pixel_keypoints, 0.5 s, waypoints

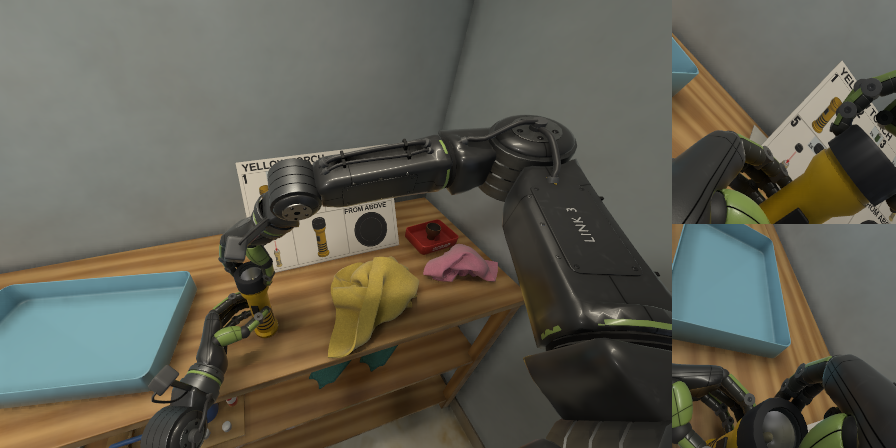R -156 92 489, 0 79 62, -91 -25 32, 51, tips 15 14 124, 24 81 125, 6 79 125, -10 41 64, -21 39 58. L -160 162 537, 73 -42 54, 68 45 -58, 34, tips 15 -22 124, 21 -71 125, 4 -71 125, -13 -71 122, -27 -67 109. Base. Head -22 38. Camera 553, 0 -79 -62

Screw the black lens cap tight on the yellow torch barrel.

R401496502415590480416557521t502524496i499487499m500487498r500501494l500501495 L362675500426627508416608492t502460484i499523493m501514495r500507498l500501500 B500500500
